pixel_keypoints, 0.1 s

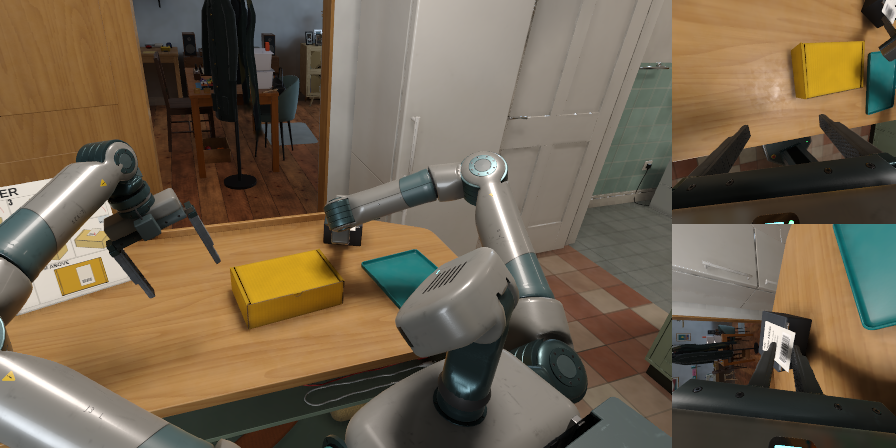R 22 3 1311, 4 10 99, -8 99 -10, 28. L -304 97 864, 27 76 59, 86 -46 21, 128. Base. Camera 1631, 5 -87 -49

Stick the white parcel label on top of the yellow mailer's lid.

R505491499507488499506507500 L316503500 B500500500
